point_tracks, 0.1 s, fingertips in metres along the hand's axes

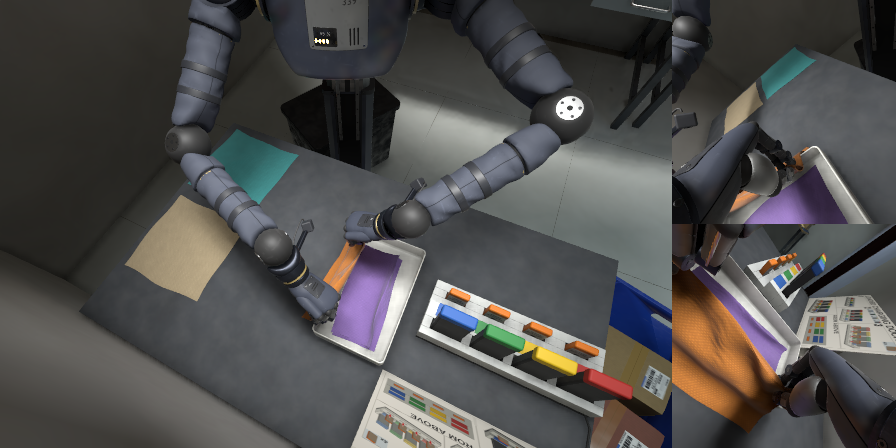R -32 203 826, -5 66 75, 89 37 -26, 0, tips 16 38 125, 26 50 126, 4 47 126, -10 43 56, -22 42 51. L 68 34 887, 6 48 87, 89 38 -27, 0, tips 15 -39 123, 24 -50 126, 5 -49 125, -10 -43 56, -22 -42 51. Base. Camera 891, -6 -48 -88
0: (322.5, 283.3, 0.736)
1: (317.2, 309.5, 0.829)
2: (324.9, 313.3, 0.823)
3 thumb: (0.016, 0.038, 0.125)
4 index: (0.026, 0.050, 0.126)
5 middle: (0.004, 0.047, 0.126)
6 ring: (-0.010, 0.043, 0.056)
7 little: (-0.022, 0.042, 0.051)
10: (363.0, 212.0, 0.782)
11: (366.1, 238.4, 0.885)
12: (358.8, 235.3, 0.890)
13 thumb: (0.015, -0.039, 0.123)
14 index: (0.024, -0.050, 0.126)
15 middle: (0.005, -0.049, 0.125)
16 ring: (-0.010, -0.043, 0.056)
17 little: (-0.022, -0.042, 0.051)
base: (0.000, 0.000, 0.000)

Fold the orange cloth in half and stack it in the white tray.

0: (331.0, 288.1, 0.739)
1: (324.7, 313.8, 0.831)
2: (332.4, 317.7, 0.826)
3 thumb: (0.017, 0.059, 0.118)
4 index: (0.021, 0.040, 0.122)
5 middle: (0.005, 0.038, 0.120)
6 ring: (-0.010, 0.044, 0.056)
7 little: (-0.021, 0.042, 0.051)
10: (371.0, 217.9, 0.787)
11: (373.2, 243.5, 0.889)
12: (365.9, 240.3, 0.894)
13 thumb: (0.017, -0.056, 0.117)
14 index: (0.021, -0.041, 0.122)
15 middle: (0.005, -0.041, 0.120)
16 ring: (-0.011, -0.044, 0.055)
17 little: (-0.021, -0.041, 0.051)
